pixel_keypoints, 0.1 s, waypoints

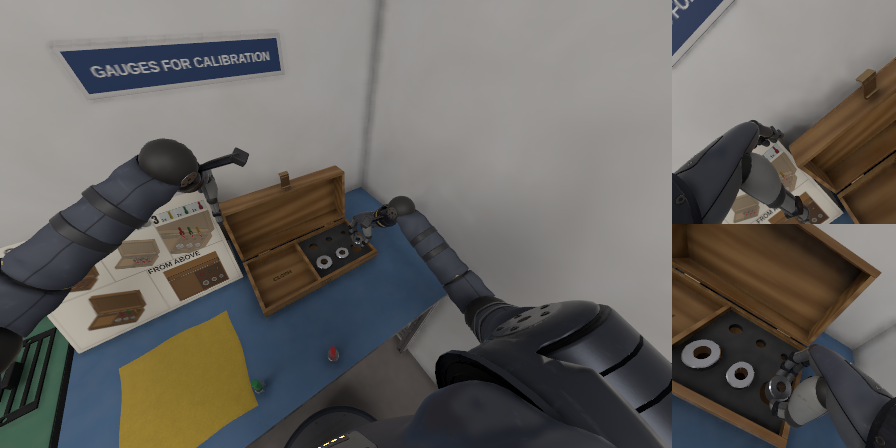R 79 53 778, -14 77 63, -54 -59 60, 30, tips 15 24 124, 24 70 125, 6 69 125, -10 43 56, -22 42 51. L -300 -54 557, -7 61 79, 44 73 -53, 96, tips 15 12 123, 21 -105 125, 4 -107 126, -13 -107 122, -28 -105 102. Base. Camera 644, 0 -71 -70

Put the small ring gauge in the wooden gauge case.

R528482502524528507517519496t501515496i499491498m500492498r500500500l501500500 L339432434365520433363467449t500499500i500499500m500500500r500500500l500500500 B500500500
